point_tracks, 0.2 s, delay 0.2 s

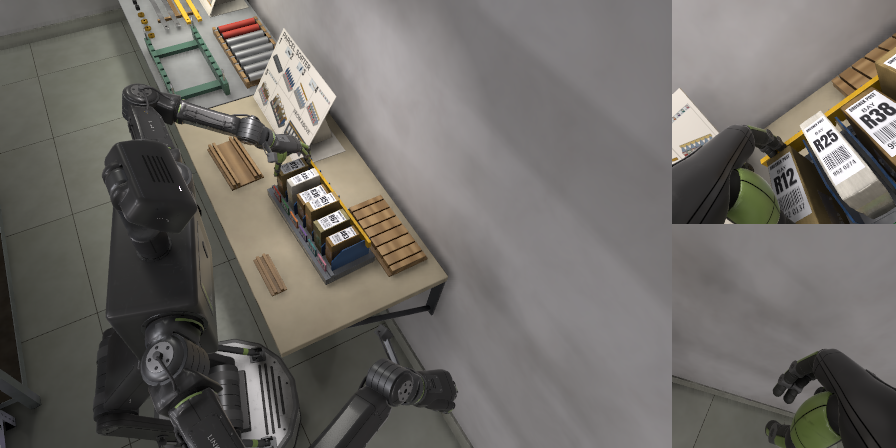R 192 358 1059, 0 58 81, 98 -17 12, 26, tips 15 26 125, 24 67 125, 6 67 125, -10 40 66, -22 39 59. L -137 -182 1597, 3 57 82, -87 42 -26, 94, tips 15 9 124, 24 -99 125, 6 -100 125, -10 -41 65, -21 -39 59. Base. Camera 1326, 1 -59 -81
0: (436.2, 374.6, 0.962)
1: (416.5, 396.5, 1.056)
2: (437.4, 391.8, 1.062)
3: (0.015, 0.026, 0.125)
4: (0.024, 0.067, 0.125)
5: (0.006, 0.067, 0.125)
6: (-0.010, 0.040, 0.066)
7: (-0.022, 0.039, 0.059)
10: (287.3, 138.3, 1.499)
11: (275.3, 172.4, 1.583)
12: (307.5, 158.1, 1.612)
13: (0.015, 0.009, 0.124)
14: (0.024, -0.099, 0.125)
15: (0.006, -0.100, 0.125)
16: (-0.010, -0.041, 0.065)
17: (-0.021, -0.039, 0.059)
base: (0.000, 0.000, 0.000)

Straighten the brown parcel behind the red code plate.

0: (436.2, 374.6, 0.962)
1: (416.5, 396.4, 1.056)
2: (437.4, 391.7, 1.062)
3: (0.015, 0.026, 0.124)
4: (0.024, 0.068, 0.125)
7: (-0.021, 0.039, 0.059)
10: (287.9, 138.1, 1.497)
11: (278.3, 171.1, 1.583)
12: (305.6, 159.0, 1.608)
13: (0.015, -0.008, 0.127)
14: (0.023, -0.090, 0.127)
15: (0.006, -0.092, 0.126)
16: (-0.010, -0.041, 0.061)
17: (-0.020, -0.039, 0.055)
